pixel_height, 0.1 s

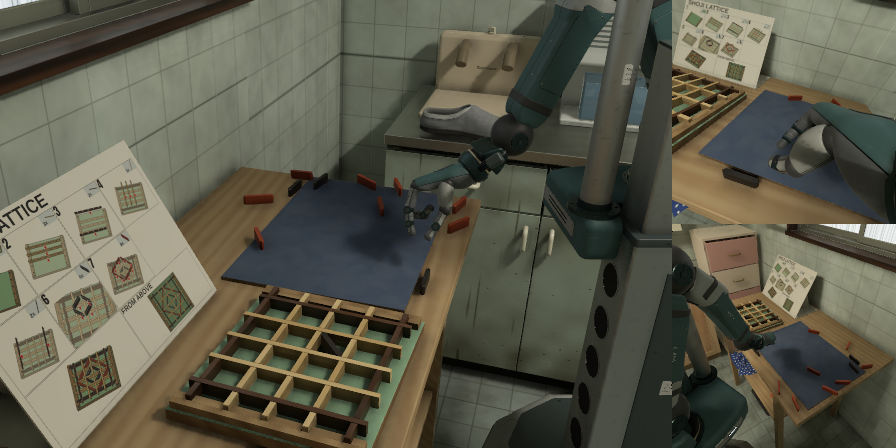R 161 579 1116, -24 87 -44, -92 -7 38, 6, tips 15 31 125, 16 62 125, 6 43 74. Base. Camera 662, 1 45 89, 100 -1 0

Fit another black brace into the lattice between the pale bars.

R420230083500500500501t500500500i500501501m500500500 B500500545
